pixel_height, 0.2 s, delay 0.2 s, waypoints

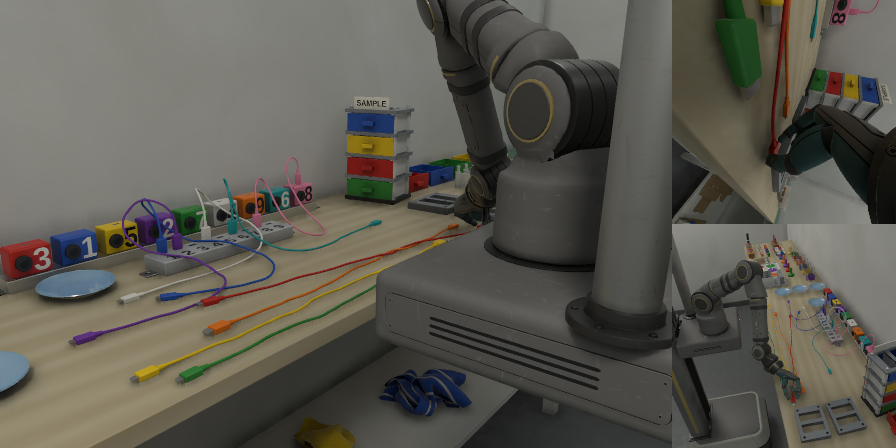R 292 314 1149, 56 64 52, -68 -1 73, 12, tips 13 22 105, 12 57 105, 5 37 63. Base. Camera 326, 0 26 96, 100 0 0

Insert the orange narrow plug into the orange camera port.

R479225008500499500497t500503500i500498500m500499500 B500500500
